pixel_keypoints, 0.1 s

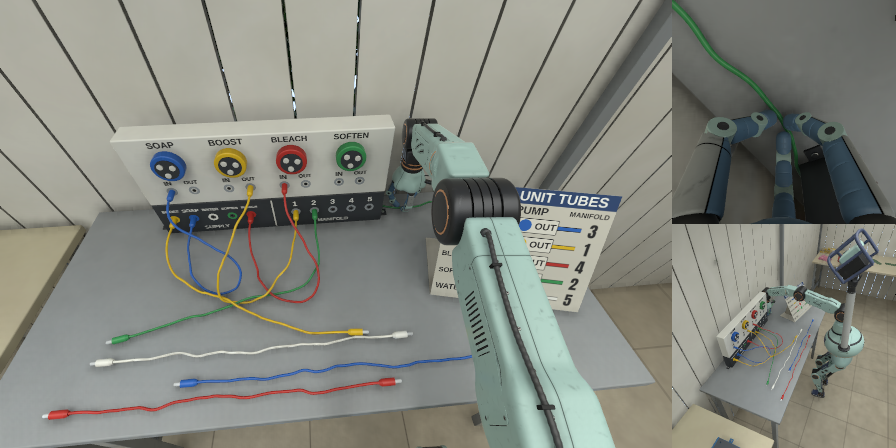R 206 -57 930, 1 65 76, -81 44 -37, 13, tips 0 -18 146, 7 4 146, -16 8 146. Base. Head -6 49. Camera 676, 0 -66 -75

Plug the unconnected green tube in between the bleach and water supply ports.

R571427503567470501562474504t500500500i497498501m499501501 B500500500
